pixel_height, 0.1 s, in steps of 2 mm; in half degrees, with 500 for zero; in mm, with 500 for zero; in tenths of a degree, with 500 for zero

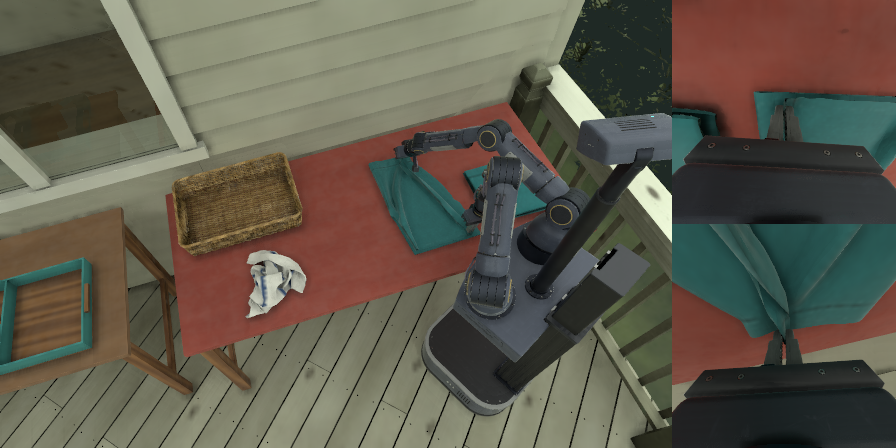R 175 1568 1307, -30 85 44, -94 -18 -29, 5. L 424 1575 927, -14 99 -3, -95 -14 -29, 3. Base. Camera 2403, -6 85 52, 100 7 0

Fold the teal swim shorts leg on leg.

R399155417500500500540 L469228414499500499540 B500500500
